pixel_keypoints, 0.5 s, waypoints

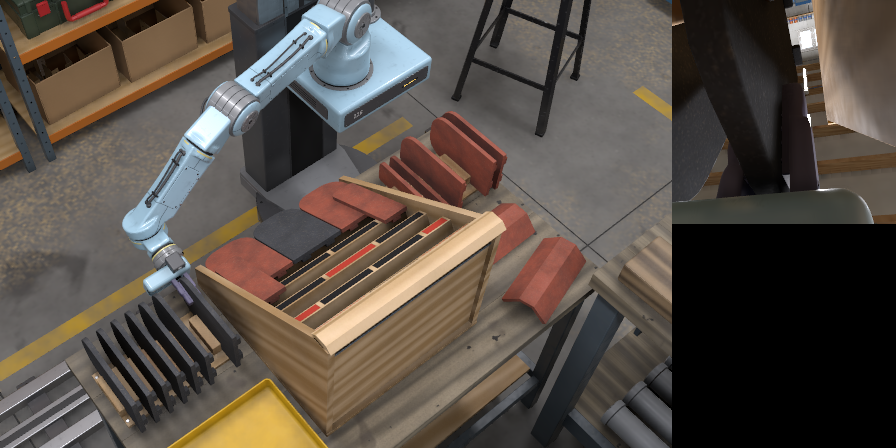R -306 154 1916, 61 76 -23, 78 -50 38, 11. Base. Camera 1723, 2 -59 -81

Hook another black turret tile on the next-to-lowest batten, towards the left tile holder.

R324510476351578475359571474
